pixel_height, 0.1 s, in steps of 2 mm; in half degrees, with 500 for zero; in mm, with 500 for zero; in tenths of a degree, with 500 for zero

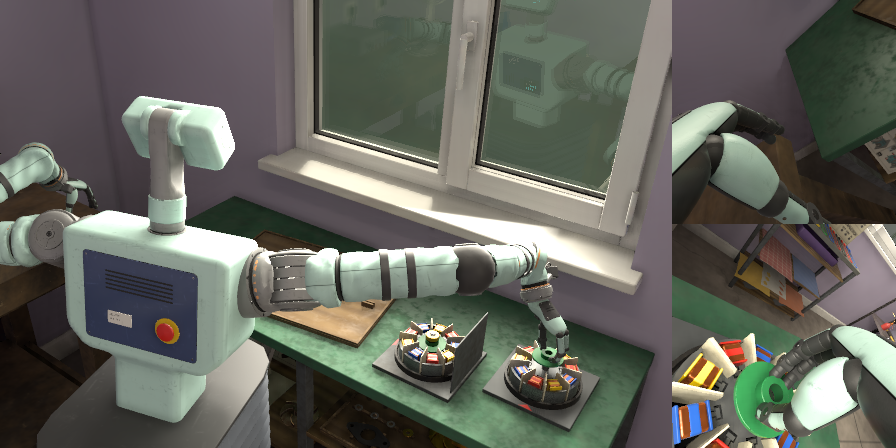R 459 925 1119, 0 100 -1, 40 -1 -92, 23, tips 13 22 104, 20 57 105, 5 58 105. L -623 812 1493, 0 100 0, -34 0 -94, 81, tips 13 10 103, 18 -89 104, 3 -90 105. Base. Camera 1782, 1 49 87, 100 -1 0

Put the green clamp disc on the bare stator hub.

R547352426500500500485t501514496i499493498m500493497 L080212485 B500500500
